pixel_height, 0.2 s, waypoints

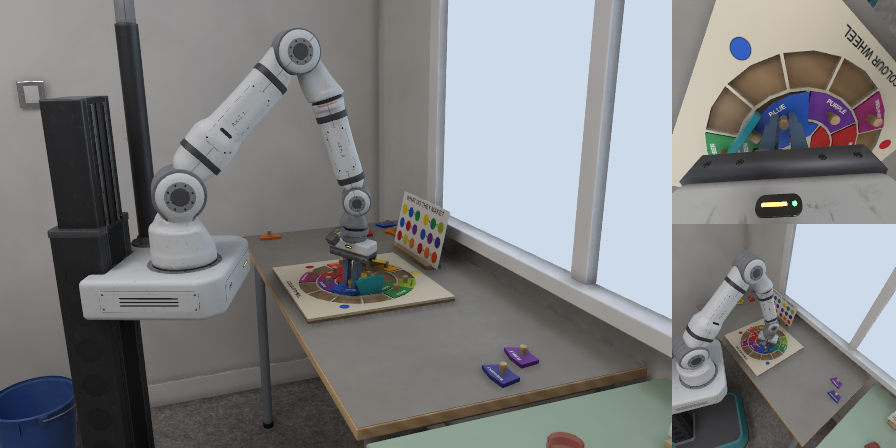R 27 537 1406, -7 99 8, -83 -11 55, 13. Base. Camera 575, -1 26 97, 100 2 0

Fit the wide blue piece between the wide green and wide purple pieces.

R351284033492507501487 B500500500
